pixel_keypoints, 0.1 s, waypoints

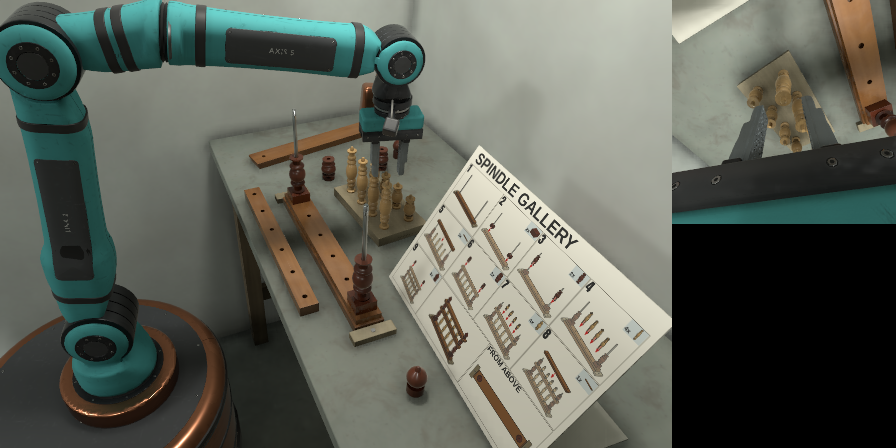R 101 -108 1038, 0 79 61, -99 7 -10, 39. Camera 718, 0 -79 -61

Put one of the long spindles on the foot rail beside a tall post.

R553361525
